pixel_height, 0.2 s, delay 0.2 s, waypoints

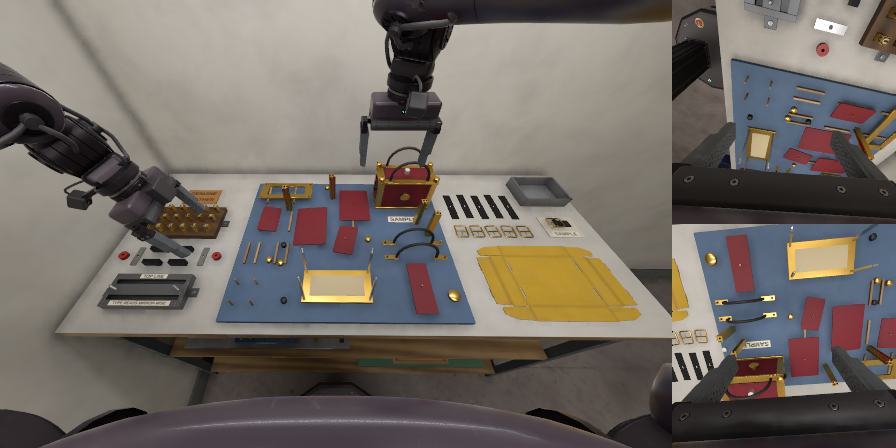R 116 282 408, 0 100 0, -100 0 0, 110. L -301 379 305, 38 93 2, -12 2 99, 110. Base. Head 0 50. Camera 588, 0 77 64, 100 0 0

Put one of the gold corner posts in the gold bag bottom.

R392158305500500500500 L188226212501503504500 B500500500
